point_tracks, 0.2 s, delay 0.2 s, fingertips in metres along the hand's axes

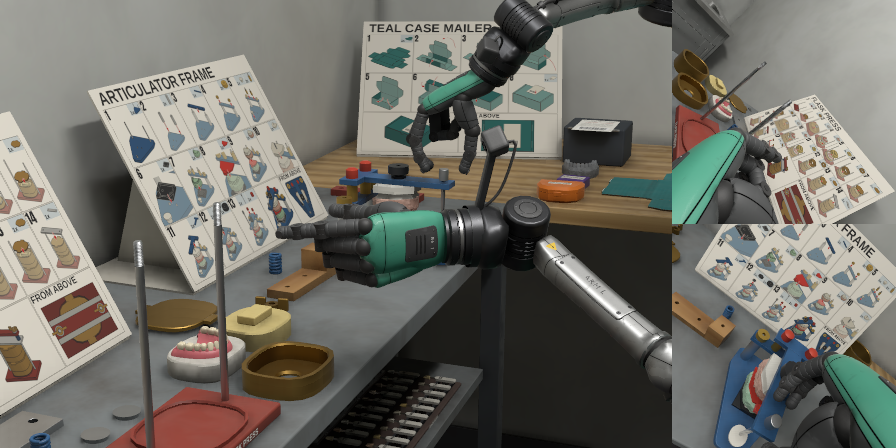R 154 -86 1551, 2 97 25, -91 -8 40, 40, tips 15 19 125, 24 74 125, 6 75 125, -10 40 66, -21 39 60. L -23 -3 1171, -87 -12 49, 50 -23 83, 63, tips 14 6 124, 15 -100 125, 6 -43 74, -10 -41 66, -21 -39 60. Base. Camera 479, -1 -96 -27
0: (444.5, 77.2, 1.521)
1: (464.5, 163.6, 1.539)
2: (424.2, 160.9, 1.563)
3 thumb: (0.015, 0.019, 0.125)
4 index: (0.024, 0.074, 0.125)
5 middle: (0.006, 0.075, 0.125)
6 ring: (-0.010, 0.040, 0.066)
7 little: (-0.021, 0.039, 0.060)
10: (415.3, 234.2, 1.113)
11: (333.5, 211.9, 1.206)
12: (293.1, 229.9, 1.137)
13 thumb: (0.014, 0.006, 0.124)
14 index: (0.015, -0.100, 0.125)
15 middle: (0.006, -0.043, 0.074)
16 ring: (-0.010, -0.041, 0.066)
17 little: (-0.021, -0.039, 0.060)
base: (0.000, 0.000, 0.000)

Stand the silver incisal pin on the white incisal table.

0: (463.7, 41.1, 1.561)
1: (481.9, 125.8, 1.581)
2: (442.6, 123.2, 1.605)
3 thumb: (0.015, 0.020, 0.125)
5 middle: (0.006, 0.074, 0.125)
6 ring: (-0.010, 0.041, 0.066)
7 little: (-0.021, 0.039, 0.059)
10: (415.4, 234.1, 1.113)
11: (333.4, 211.8, 1.206)
12: (293.3, 229.7, 1.137)
13 thumb: (0.014, 0.006, 0.125)
14 index: (0.015, -0.101, 0.126)
16 ring: (-0.010, -0.040, 0.066)
